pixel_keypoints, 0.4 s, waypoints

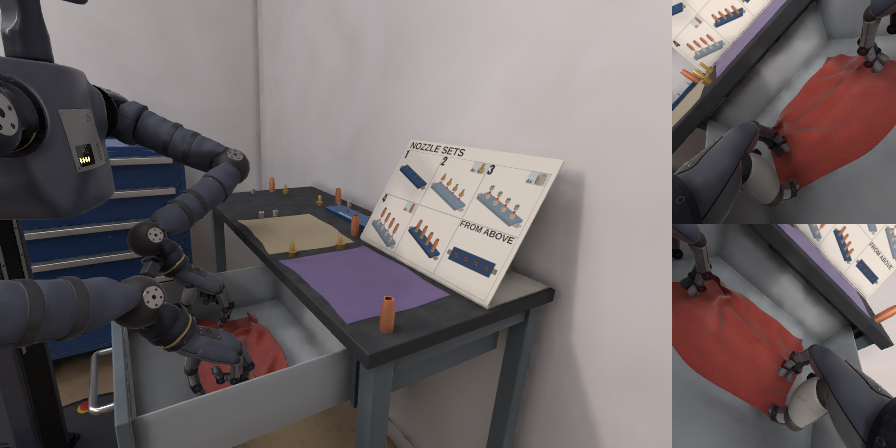R -201 278 656, -3 96 29, 86 -12 49, 41, tips 15 19 124, 24 75 126, 7 75 125, -10 40 66, -22 39 60. L -285 216 851, -4 95 30, -97 5 -26, 40, tips 15 -19 124, 24 -75 125, 6 -75 125, -10 -40 66, -22 -39 60. Base. Camera 1147, 3 -95 -30

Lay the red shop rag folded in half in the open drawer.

R379661508363760506402741510t500500500i501500500m500500500r500500500l500500500 L369578506360654507385650505t500500500i500500500m500500500r500500500l501500500 B500500500
